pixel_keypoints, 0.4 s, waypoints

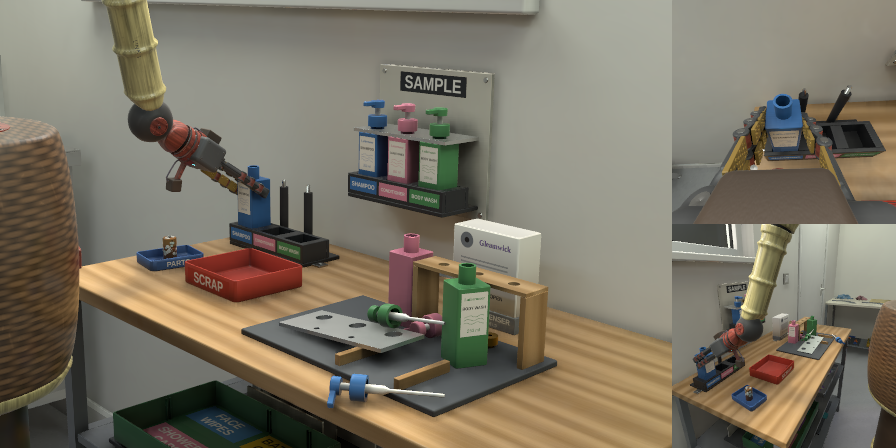R -173 -74 1979, 61 42 67, 67 18 -72, 49. Base. Camera 517, 1 -97 -23

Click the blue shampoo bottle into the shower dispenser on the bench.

R374419503405455501424463504 B500500500
